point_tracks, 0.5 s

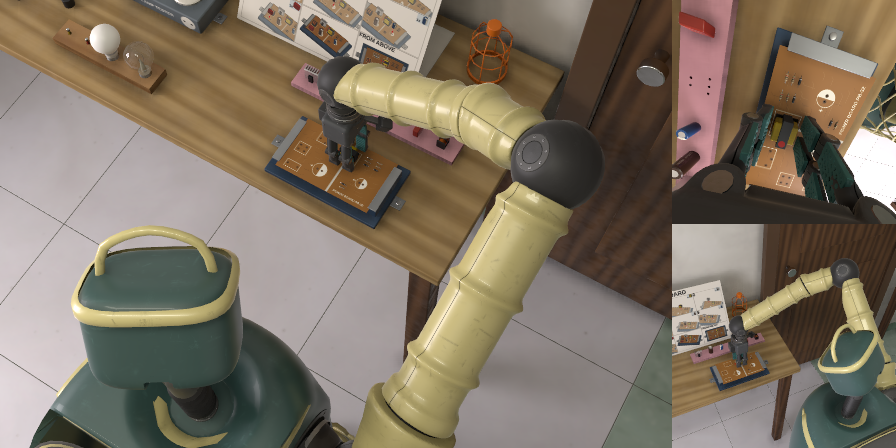R 23 -140 1718, 5 42 91, -52 79 -34, 39. Camera 2360, -5 -41 -91
0: (344.8, 116.2, 1.609)
1: (355.2, 137.7, 1.728)
2: (339.3, 161.3, 1.708)

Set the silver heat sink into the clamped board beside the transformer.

0: (344.6, 113.7, 1.600)
1: (354.6, 136.1, 1.718)
2: (339.5, 158.4, 1.700)
